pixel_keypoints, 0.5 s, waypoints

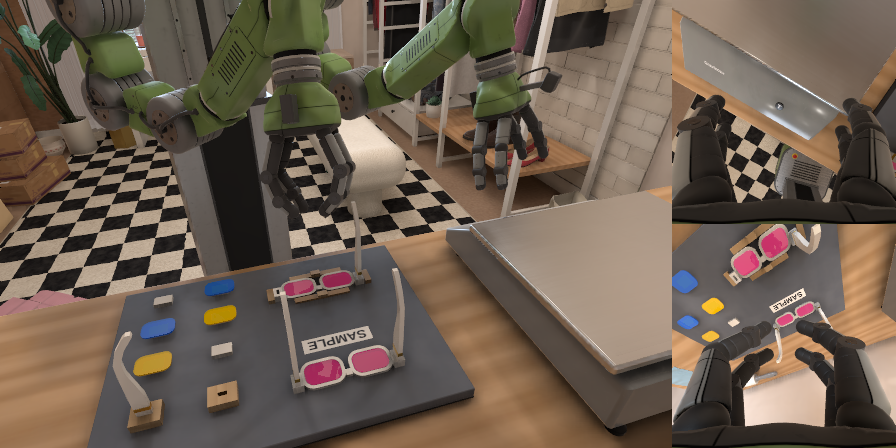R -30 -26 523, 10 97 22, 97 -5 -26, 26, tips 18 -21 147, 18 22 147, -18 21 146, -18 -21 146. L 298 -98 678, 30 91 30, -72 42 -56, 126, tips 18 74 147, 18 -74 147, -18 -74 147, -18 74 147. Base. Camera 469, -4 -84 -55

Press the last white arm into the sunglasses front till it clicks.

R383368253369527320392552263t500500500i500500500m500500500r500500500 L662306500 B500500500
